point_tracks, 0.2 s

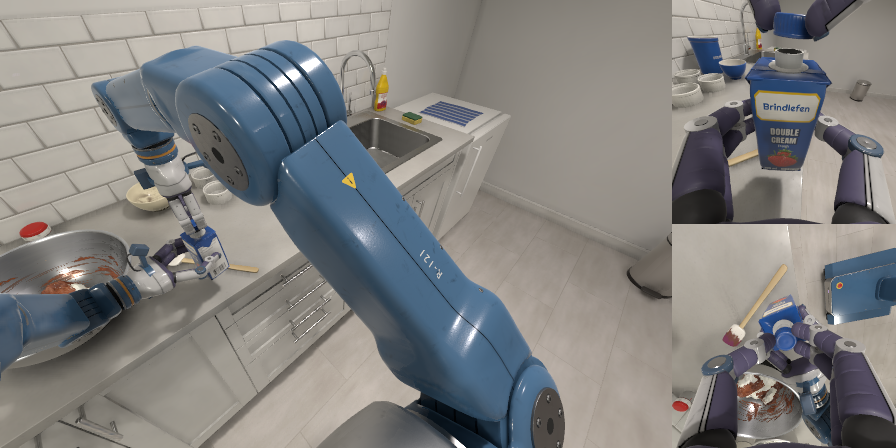R -293 -8 564, 0 71 70, 57 57 -59, 18, tips 0 -18 145, 12 16 146, -12 18 146. L -297 60 624, 58 -41 71, 81 40 -43, 49, tips 0 34 145, 12 -32 146, -12 -32 146. Camera 614, 1 -74 -68
0: (166.1, 169.2, 0.480)
1: (189.0, 214.0, 0.576)
2: (194.0, 224.5, 0.553)
3: (0.000, -0.018, 0.145)
4: (0.012, 0.016, 0.146)
5: (-0.012, 0.018, 0.146)
10: (147.1, 278.5, 0.539)
11: (212.9, 256.4, 0.610)
12: (194.4, 242.8, 0.639)
13: (0.000, 0.034, 0.145)
14: (0.012, -0.032, 0.146)
15: (-0.012, -0.032, 0.146)

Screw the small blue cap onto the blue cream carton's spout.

0: (167.0, 170.8, 0.482)
1: (190.2, 217.3, 0.573)
2: (193.3, 223.8, 0.559)
3: (0.000, -0.007, 0.141)
4: (0.012, 0.009, 0.144)
5: (-0.012, 0.007, 0.142)
10: (147.2, 278.3, 0.539)
11: (211.0, 254.7, 0.612)
12: (196.3, 244.0, 0.636)
13: (0.000, 0.020, 0.142)
14: (0.012, -0.021, 0.144)
15: (-0.012, -0.021, 0.144)
